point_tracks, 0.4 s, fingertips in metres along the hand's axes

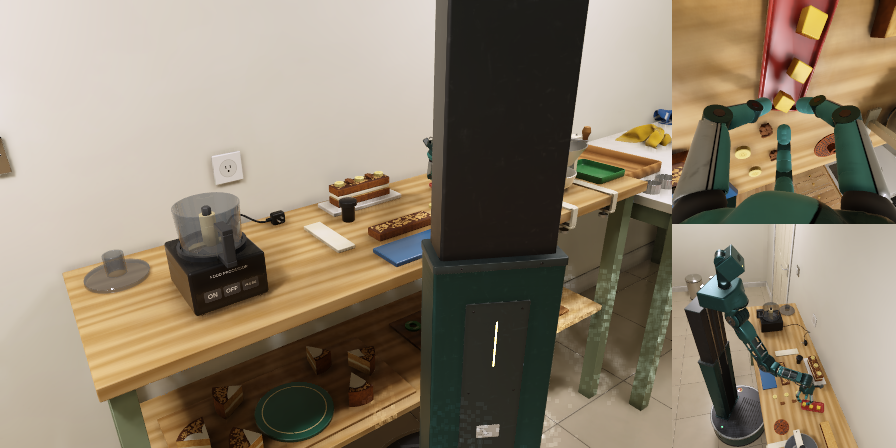R 352 -123 1616, 30 84 45, 95 -21 -23, 35, tips 0 -26 152, 22 13 153, -22 13 153. Base. Camera 619, -5 -91 -41
0: (442.5, 147.2, 1.562)
1: (441.6, 184.8, 1.622)
2: (459.5, 180.8, 1.610)
3 thumb: (0.000, -0.026, 0.152)
4 index: (0.022, 0.013, 0.153)
5 middle: (-0.022, 0.013, 0.153)
base: (0.000, 0.000, 0.000)

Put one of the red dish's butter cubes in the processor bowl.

0: (444.7, 154.1, 1.575)
1: (443.5, 191.3, 1.635)
2: (461.4, 187.5, 1.622)
3 thumb: (0.000, -0.026, 0.153)
4 index: (0.023, 0.013, 0.153)
5 middle: (-0.022, 0.012, 0.152)
